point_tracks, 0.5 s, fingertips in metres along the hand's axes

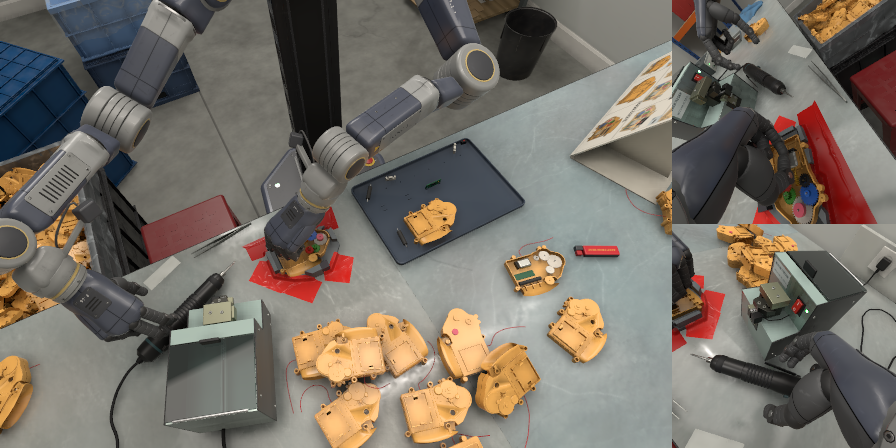R -309 140 696, 17 24 96, 73 62 -28, 60, tips 15 10 124, 23 84 125, 6 85 125, -10 40 66, -21 39 60. L -87 42 798, 4 50 86, 83 -50 25, 0, tips 17 -39 106, 19 -51 108, 7 -44 69, -10 -41 61, -22 -40 56. Base. Camera 738, -4 -51 -86
0: (103.5, 301.0, 0.581)
1: (139.2, 289.6, 0.707)
2: (167.8, 321.3, 0.685)
3 thumb: (0.015, 0.010, 0.124)
4 index: (0.023, 0.084, 0.125)
5 middle: (0.006, 0.085, 0.125)
6 ring: (-0.010, 0.040, 0.066)
7 little: (-0.021, 0.039, 0.060)
10: (280.8, 211.9, 0.695)
11: (295.0, 241.8, 0.801)
12: (286.1, 247.0, 0.796)
13 thumb: (0.017, -0.039, 0.106)
14 index: (0.019, -0.051, 0.108)
15 middle: (0.007, -0.044, 0.069)
16 ring: (-0.010, -0.041, 0.061)
17 little: (-0.022, -0.040, 0.056)
base: (0.000, 0.000, 0.000)

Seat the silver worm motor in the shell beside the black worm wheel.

0: (103.4, 301.2, 0.581)
1: (139.1, 289.6, 0.708)
2: (167.9, 321.5, 0.685)
4 index: (0.024, 0.085, 0.125)
7 little: (-0.021, 0.040, 0.059)
10: (281.5, 214.2, 0.702)
11: (295.6, 244.2, 0.807)
12: (286.3, 248.4, 0.803)
13 thumb: (0.017, -0.042, 0.105)
14 index: (0.019, -0.049, 0.106)
15 middle: (0.007, -0.044, 0.068)
17 little: (-0.021, -0.040, 0.055)
